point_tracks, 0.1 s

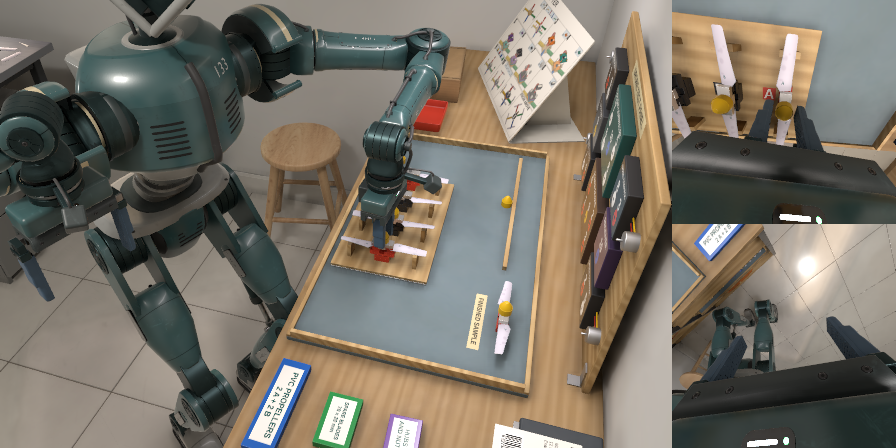R -326 53 771, 3 76 65, -66 50 -56, 110. L 90 21 1111, 4 76 65, -43 60 -67, 30. Base. Camera 1589, -3 -76 -65
0: (56.2, 190.6, 0.694)
1: (129.2, 237.9, 0.808)
2: (40.5, 291.5, 0.735)
10: (383.7, 183.5, 1.032)
11: (377.6, 242.3, 1.094)
12: (387.3, 226.2, 1.128)
base: (0.000, 0.000, 0.000)

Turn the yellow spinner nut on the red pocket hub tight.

0: (56.0, 190.7, 0.694)
1: (129.0, 238.0, 0.808)
2: (40.3, 291.5, 0.735)
10: (383.6, 183.9, 1.032)
11: (384.0, 243.3, 1.092)
12: (380.9, 225.7, 1.130)
